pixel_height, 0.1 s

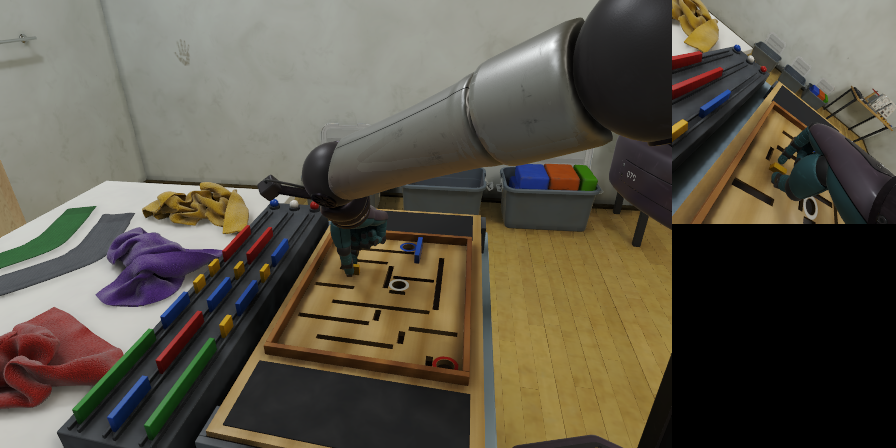R 4 396 636, 0 100 4, 28 -4 96, 6, tips 16 31 125, 16 60 126, 7 43 68, -10 41 60, -22 41 55. Base. Camera 481, -3 45 89, 100 6 0

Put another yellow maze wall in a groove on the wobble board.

R347251105499494500508t499496500i499506499m500500505r500498503l501498503 B500500500
